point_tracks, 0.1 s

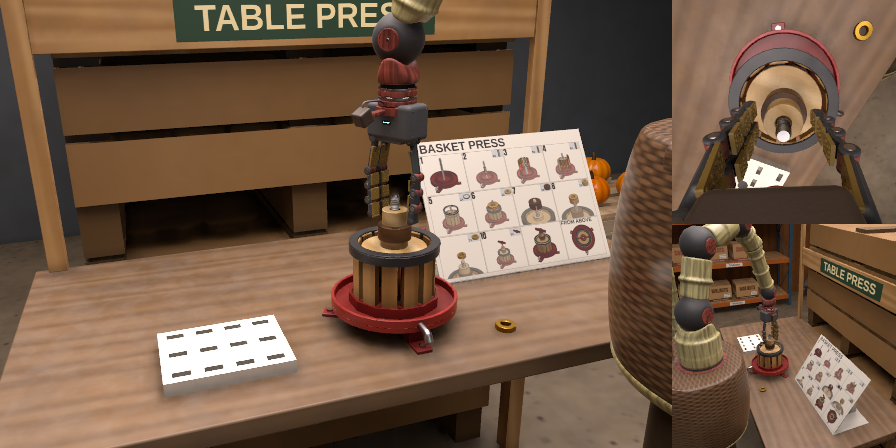R 102 -28 1050, 1 94 33, 70 22 -67, 62. Base. Camera 526, -2 -95 -32
0: (396.1, 137.1, 1.011)
1: (376.6, 201.9, 1.078)
2: (413.7, 212.0, 1.022)
base: (0.000, 0.000, 0.000)

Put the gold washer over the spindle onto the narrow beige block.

0: (396.1, 130.4, 1.007)
1: (376.6, 196.0, 1.074)
2: (413.9, 205.7, 1.018)
